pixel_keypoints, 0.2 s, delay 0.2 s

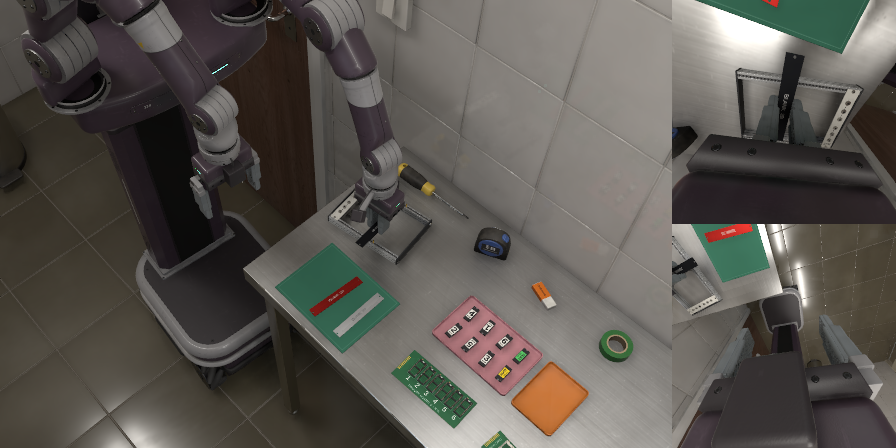R -193 -53 1396, 1 57 82, -79 51 -35, 94. L 91 -2 1635, 2 58 82, -75 -53 39, 19. Camera 1403, -2 -57 -82

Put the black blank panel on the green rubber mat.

R385393500419433500368480500 L506487475502531476512544477
